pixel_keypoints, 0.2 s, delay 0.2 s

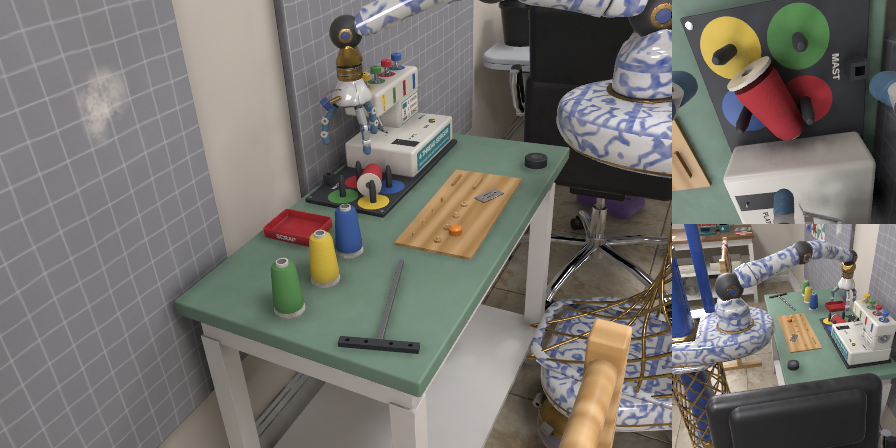R 47 -205 1514, 10 87 49, -34 -43 84, 127, tips 0 -72 147, 62 36 147, -62 36 147. Base. Camera 1470, -10 -86 -50

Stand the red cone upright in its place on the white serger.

R515306503522397497516363505i500500500m500500500 B500500500
